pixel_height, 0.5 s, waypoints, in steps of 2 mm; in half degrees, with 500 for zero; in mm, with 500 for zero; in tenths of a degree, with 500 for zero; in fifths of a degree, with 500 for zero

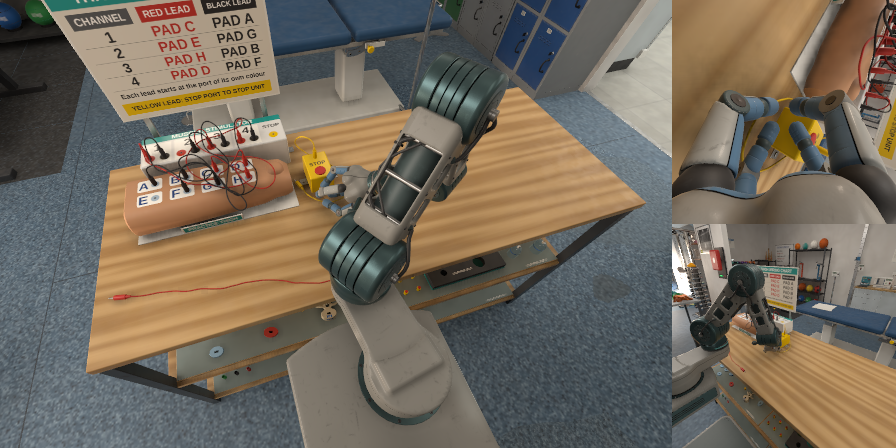R -25 664 551, -74 61 30, -13 -56 82, 25, tips 0 -22 158, 22 0 157, 0 22 157, -22 0 157. Base. Head -18 56. Camera 1526, 0 83 56, 100 0 0

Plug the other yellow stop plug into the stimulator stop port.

R323196423500500500491t500506499i495500500m500496500r505500500 B500500500 E501500
